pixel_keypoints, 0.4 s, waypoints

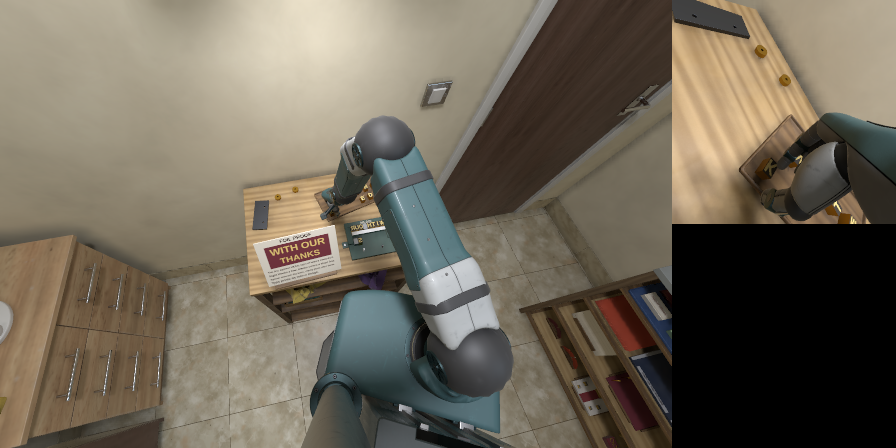R -8 -51 1029, 17 54 82, -50 -67 55, 16, tips 15 25 124, 15 69 126, 6 43 74. Base. Head 14 63. Camera 950, 0 -45 -89

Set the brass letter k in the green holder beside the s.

R488448523497483518492472523t499501500i500499500m500500500 B500500500 E499500
